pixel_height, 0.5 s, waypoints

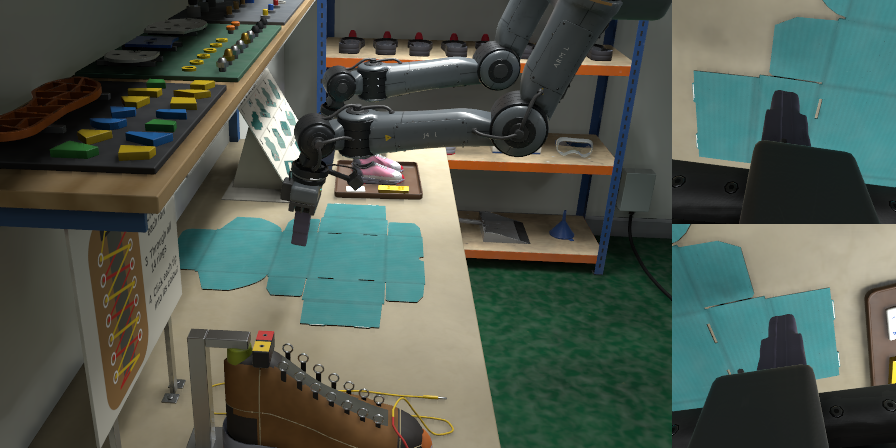R -16 619 1694, -14 99 1, 11 0 99, 0. L -61 619 1298, -14 99 1, 11 0 99, 0. Base. Camera 739, 1 41 91, 100 -1 0

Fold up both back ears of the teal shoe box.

R314206027501497506501 L292287026501496505501 B500499500
